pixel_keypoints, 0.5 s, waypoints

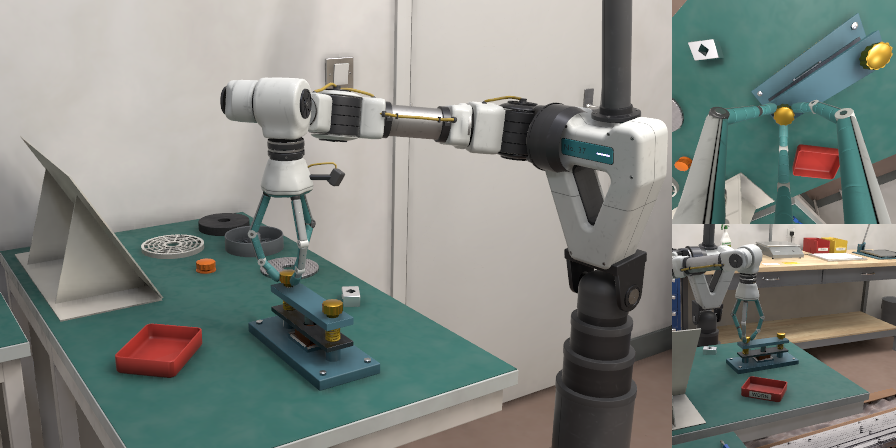R -78 86 1396, 1 96 29, -55 25 -79, 26, tips 0 -19 199, 16 10 199, -18 9 199. Camera 607, -1 -95 -30

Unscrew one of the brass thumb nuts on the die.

R451471500467570495438578505t500496500i503502501m496502500
